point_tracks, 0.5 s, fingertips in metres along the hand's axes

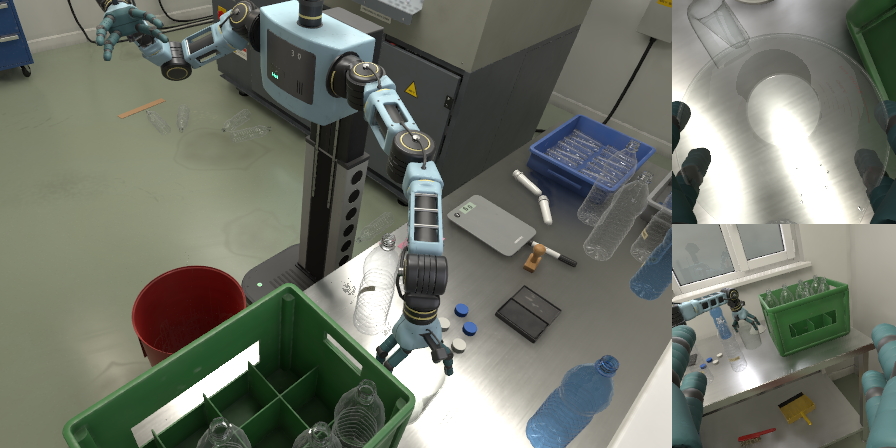R -456 -413 1084, 47 68 -56, -88 40 -25, 112, tips 19 -66 131, 19 66 131, -19 66 131, -19 -66 131. L 143 277 914, -2 88 48, -96 12 -27, 112, tips 20 65 128, 19 -68 128, -19 -61 130, -19 60 130. Camera 1834, 10 -73 -68
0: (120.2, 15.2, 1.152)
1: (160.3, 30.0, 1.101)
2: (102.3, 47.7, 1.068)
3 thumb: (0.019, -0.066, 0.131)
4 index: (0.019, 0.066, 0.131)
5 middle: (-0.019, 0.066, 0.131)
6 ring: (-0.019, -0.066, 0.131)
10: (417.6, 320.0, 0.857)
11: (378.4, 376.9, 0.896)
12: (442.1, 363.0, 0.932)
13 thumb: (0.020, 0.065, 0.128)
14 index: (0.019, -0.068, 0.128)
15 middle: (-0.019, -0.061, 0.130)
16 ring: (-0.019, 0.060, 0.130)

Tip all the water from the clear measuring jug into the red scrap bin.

0: (120.1, 15.4, 1.151)
1: (160.3, 30.2, 1.100)
2: (102.2, 47.8, 1.067)
10: (417.6, 321.3, 0.858)
11: (378.4, 378.0, 0.897)
12: (442.0, 364.0, 0.932)
13 thumb: (0.020, 0.070, 0.127)
14 index: (0.019, -0.073, 0.127)
15 middle: (-0.019, -0.066, 0.129)
16 ring: (-0.019, 0.064, 0.129)
